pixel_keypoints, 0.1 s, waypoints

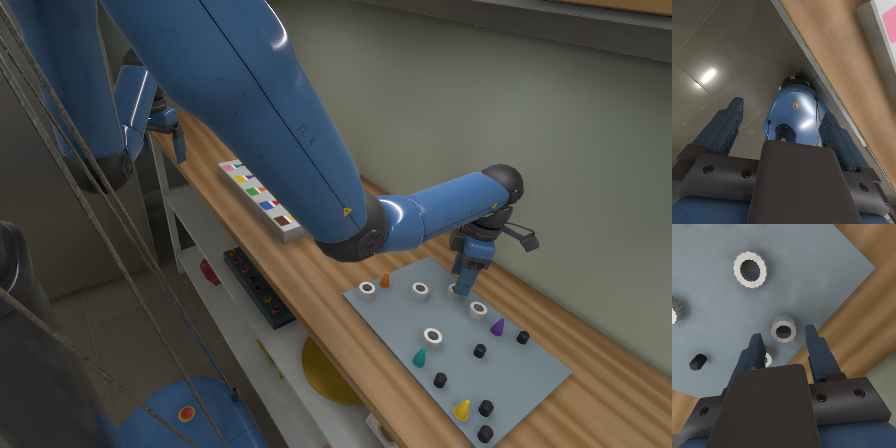R 261 115 752, -10 81 58, 19 -55 81, 50. L -458 -185 950, -10 79 61, 98 20 -10, 94. Base. Camera 555, 10 -81 -57

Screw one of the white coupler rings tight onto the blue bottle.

R637528522 L318328500 B500500500
